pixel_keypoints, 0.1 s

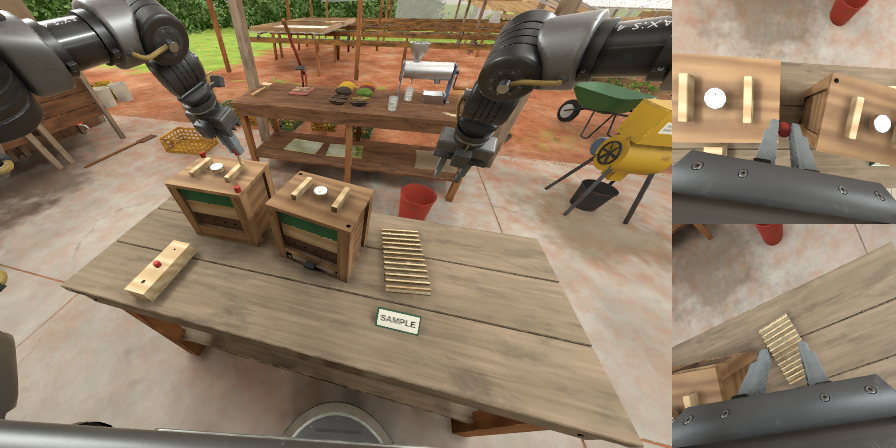R 290 -128 580, 8 43 90, 91 33 -24, 40. L -276 -207 616, 15 43 89, 91 29 -29, 16. Base. Head 3 45. Camera 1479, 0 -71 -71

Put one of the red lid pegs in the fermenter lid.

R631371500 L398322525424380525418378517 B500500500
